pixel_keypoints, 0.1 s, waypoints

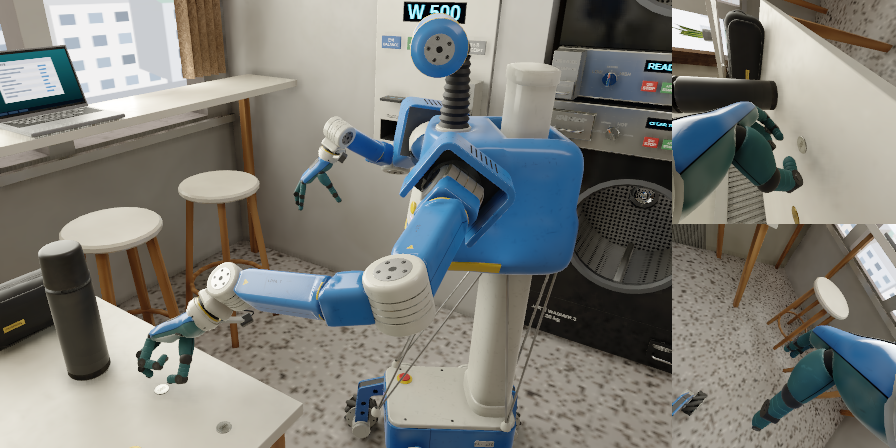R -50 -65 1580, 22 89 40, -98 18 13, 96, tips 15 -12 123, 21 106 124, 4 106 125. L -322 287 946, -22 95 -22, 94 15 -32, 19, tips 17 -23 106, 17 -70 108, 6 -44 74. Base. Camera 679, 0 -91 -42

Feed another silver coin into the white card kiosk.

R473411500501461499464472500 L341639501332742500312733502t500500500i500501500m500500500 B500500500
